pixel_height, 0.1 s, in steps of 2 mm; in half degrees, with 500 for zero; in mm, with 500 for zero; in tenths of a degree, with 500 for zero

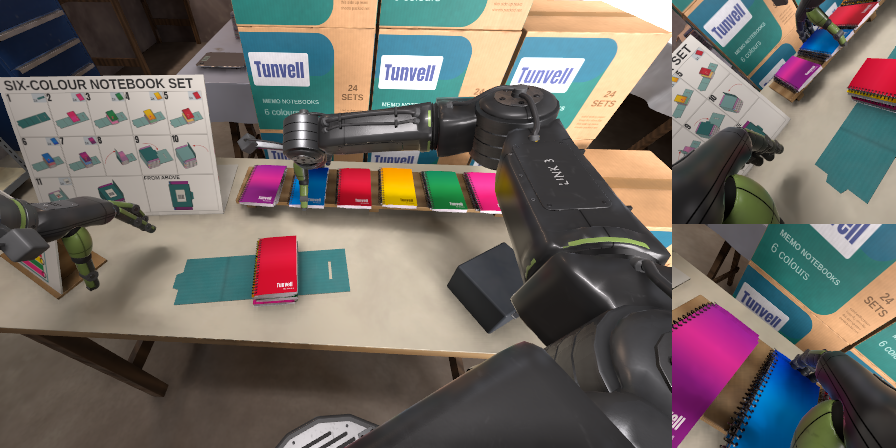R -64 458 522, -1 100 1, 4 -1 100, 96, tips 17 -23 117, 21 117 118, 4 118 119, -12 117 116, -28 108 100. L -351 393 282, 1 100 2, -32 2 -95, 96, tips 15 12 123, 21 -106 124, 4 -106 125, -13 -107 122, -28 -104 102. Base. Camera 1320, 0 75 66, 100 0 0

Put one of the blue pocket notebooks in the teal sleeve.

R307183432501500500500t496503501i500489504m500494502r500495502l500500500 L121251463 B500500500
